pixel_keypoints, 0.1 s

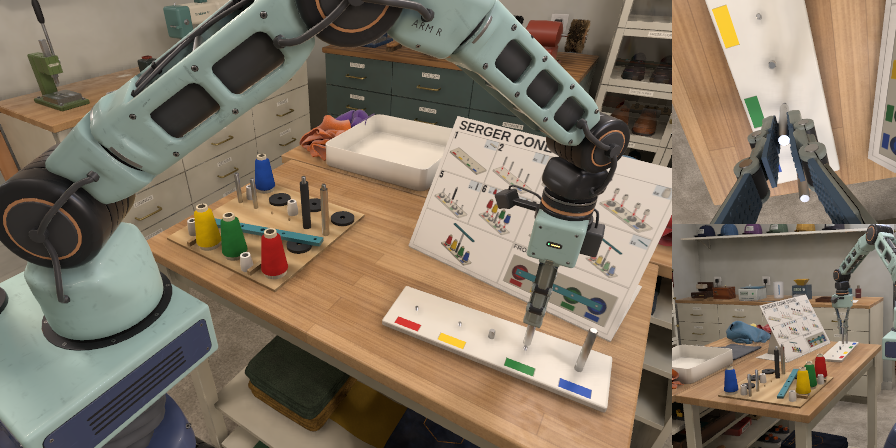R 308 132 689, 3 84 54, 52 -48 71, 11. Base. Camera 597, -3 -84 -54

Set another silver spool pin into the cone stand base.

R715535503695634508698622497 B500500500
